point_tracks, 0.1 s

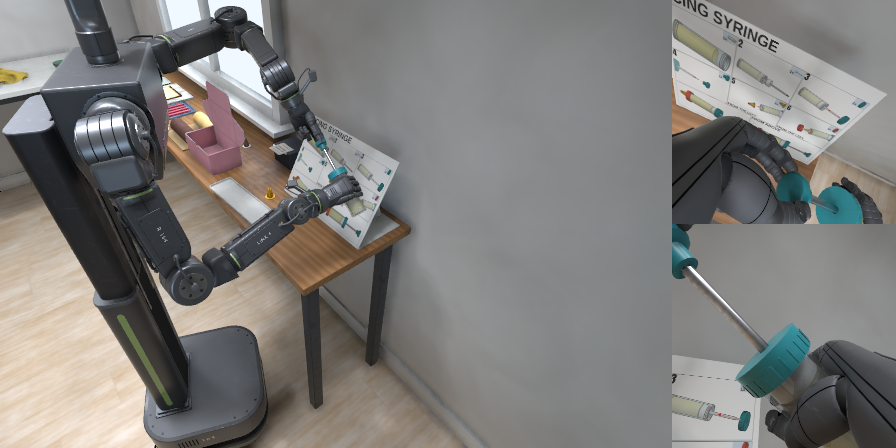R 42 -103 1087, 45 -5 89, 75 -53 -41, 0, tips 14 30 102, 18 47 103, 4 35 98, -10 41 100, -23 54 91. L -42 -227 1076, 47 87 -15, -13 -10 -99, 24, tips 13 -18 105, 20 -54 105, 5 -55 105, -8 -35 47, -19 -35 42. Base. Camera 1725, 0 -77 -64
0: (330.1, 184.3, 0.980)
1: (347.3, 188.0, 1.091)
2: (352.8, 184.0, 1.083)
3: (0.014, 0.030, 0.102)
4: (0.018, 0.047, 0.103)
5: (0.004, 0.035, 0.098)
6: (-0.010, 0.041, 0.100)
7: (-0.023, 0.054, 0.091)
10: (299.6, 104.1, 1.094)
11: (318.2, 137.8, 1.054)
12: (320.9, 142.6, 1.098)
13: (0.013, -0.018, 0.105)
14: (0.020, -0.054, 0.105)
15: (0.005, -0.055, 0.105)
16: (-0.008, -0.035, 0.047)
17: (-0.019, -0.035, 0.042)
base: (0.000, 0.000, 0.000)

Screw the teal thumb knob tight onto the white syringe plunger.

0: (330.1, 183.9, 0.980)
1: (347.2, 187.8, 1.091)
2: (352.7, 183.7, 1.083)
3: (0.014, 0.052, 0.093)
4: (0.017, 0.038, 0.101)
5: (0.004, 0.034, 0.098)
6: (-0.010, 0.040, 0.100)
7: (-0.023, 0.053, 0.091)
10: (299.2, 103.9, 1.091)
11: (316.7, 139.4, 1.060)
12: (321.5, 140.7, 1.086)
13: (0.013, -0.033, 0.101)
14: (0.019, -0.047, 0.103)
15: (0.005, -0.047, 0.102)
16: (-0.008, -0.035, 0.048)
17: (-0.018, -0.035, 0.042)
